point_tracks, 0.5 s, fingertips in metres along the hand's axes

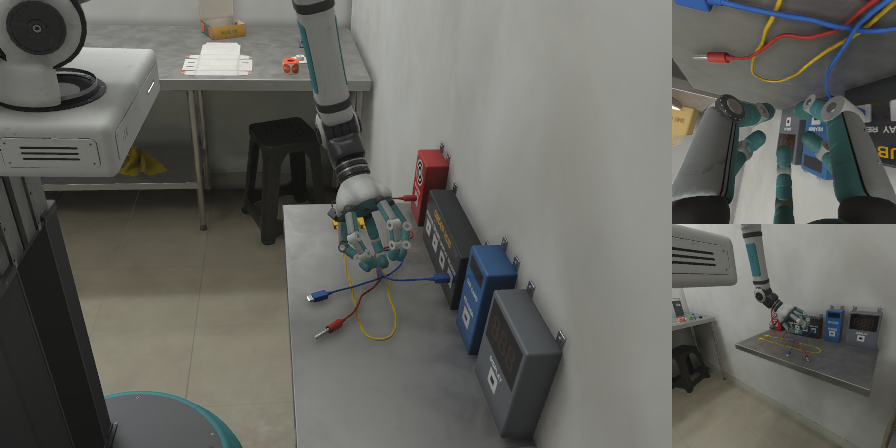R 80 59 1019, 31 93 -21, 87 -36 -34, 44, tips 0 -30 146, 29 -10 147, 17 24 146, -18 24 146, -29 -9 147. Camera 1511, 4 -83 -55
0: (359.6, 193.3, 1.044)
1: (365.0, 263.3, 1.030)
2: (398.2, 250.6, 1.008)
3 thumb: (0.000, -0.030, 0.146)
4 index: (0.029, -0.010, 0.147)
5 middle: (0.017, 0.024, 0.146)
6 ring: (-0.018, 0.024, 0.146)
7 little: (-0.029, -0.009, 0.147)

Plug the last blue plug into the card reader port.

0: (357.2, 191.0, 1.048)
1: (347.5, 260.2, 1.035)
2: (377.1, 253.4, 0.997)
3 thumb: (0.000, -0.029, 0.146)
4 index: (0.029, -0.010, 0.146)
6 ring: (-0.018, 0.025, 0.146)
